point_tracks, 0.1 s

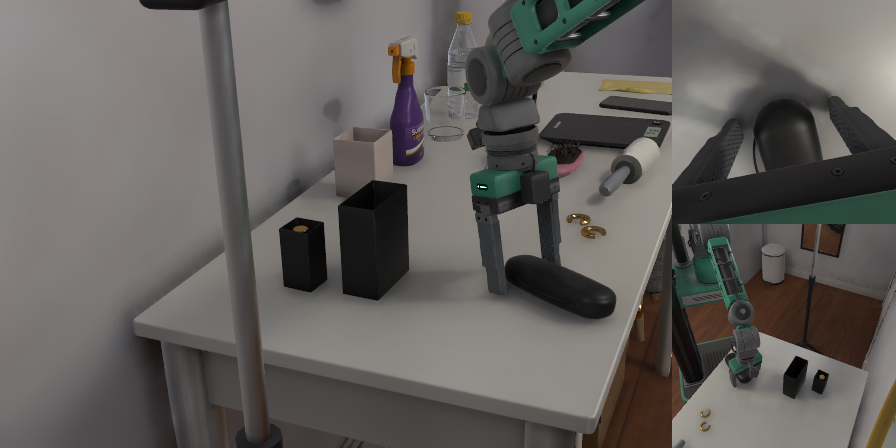R 245 63 1174, 15 95 26, 81 -27 53, 90. Camera 547, -5 -92 -39
0: (514.2, 182.1, 1.144)
1: (493.5, 284.2, 1.146)
2: (552.4, 258.9, 1.203)

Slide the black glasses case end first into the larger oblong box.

0: (514.2, 181.5, 1.144)
1: (504.7, 278.9, 1.156)
2: (542.1, 262.8, 1.193)
